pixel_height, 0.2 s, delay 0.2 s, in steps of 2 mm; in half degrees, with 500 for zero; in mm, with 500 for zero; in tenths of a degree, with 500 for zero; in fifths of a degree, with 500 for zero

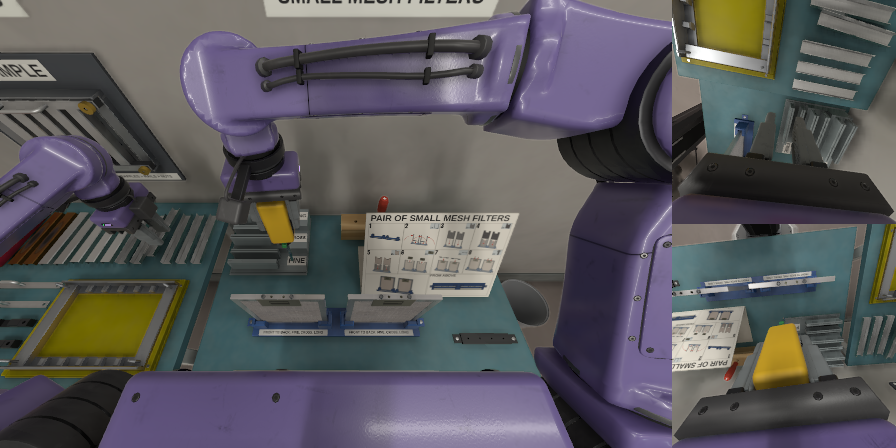R -99 313 229, -1 100 0, -100 -1 -10, 46. L -414 440 279, 0 100 0, 0 0 100, 26. Base. Head 0 55. Camera 1451, 0 82 57, 100 0 0

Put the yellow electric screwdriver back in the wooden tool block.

R318192553500503499490 L156233505 B500500500 E500500
